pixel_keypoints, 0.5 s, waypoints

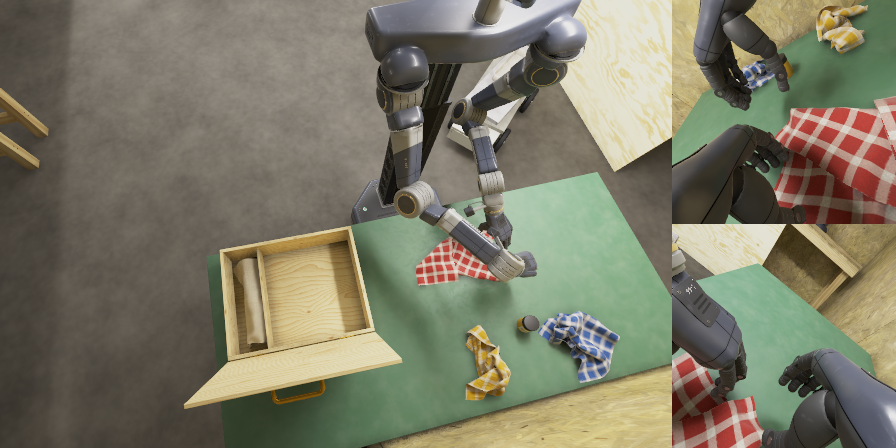R 554 133 1154, 4 33 94, 96 -28 6, 53, tips 15 12 125, 21 81 125, 4 81 125, -13 81 122, -28 83 109. L 519 62 1252, -4 46 89, -56 -75 36, 55, tips 15 -12 124, 21 -81 126, 4 -82 125, -13 -82 122, -28 -84 110. Base. Camera 2060, 0 -39 -92

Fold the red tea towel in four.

R689547500t500500500i500500500m500500500r500500500l500500500 L662505511638513511654541509t500501500i500499500m500500500r500500500l500500500 B500500500
